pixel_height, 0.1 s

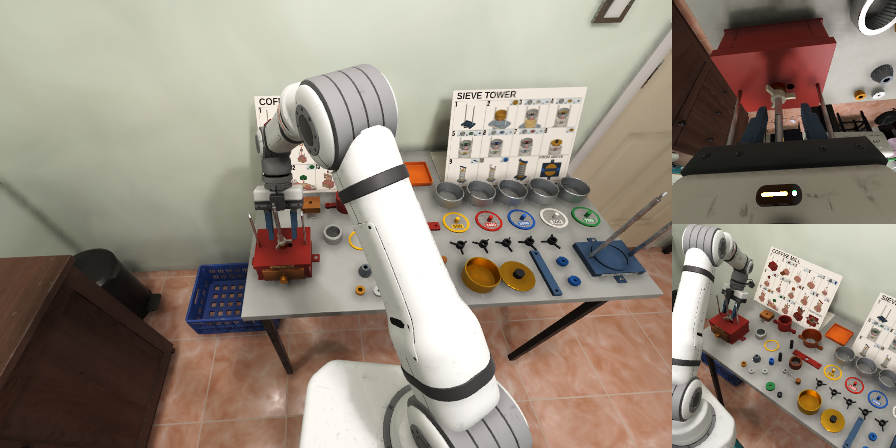R -133 611 464, 2 88 -48, 100 0 5, 46. Base. Camera 731, 0 78 63, 100 0 0

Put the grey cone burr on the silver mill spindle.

R279220171 B500500500
